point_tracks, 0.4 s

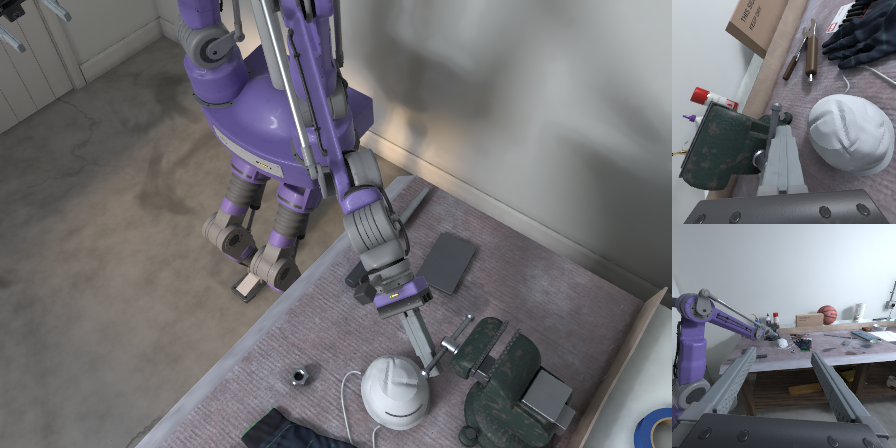R -490 -323 984, 74 60 -31, -67 66 -32, 80. L 152 223 923, 40 91 -6, -75 36 56, 0. Camera 956, -1 -60 -80
0: (-0.7, -6.4, 1.021)
1: (64.7, 11.6, 1.000)
2: (14.4, 45.2, 0.968)
10: (400.7, 295.4, 0.929)
11: (427.0, 367.8, 0.928)
12: (437.8, 364.8, 0.917)

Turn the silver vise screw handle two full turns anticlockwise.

0: (-0.7, -6.5, 1.021)
1: (64.7, 11.5, 1.000)
2: (14.4, 45.2, 0.968)
10: (417.0, 261.3, 0.906)
11: (444.0, 335.7, 0.904)
12: (455.2, 332.2, 0.893)
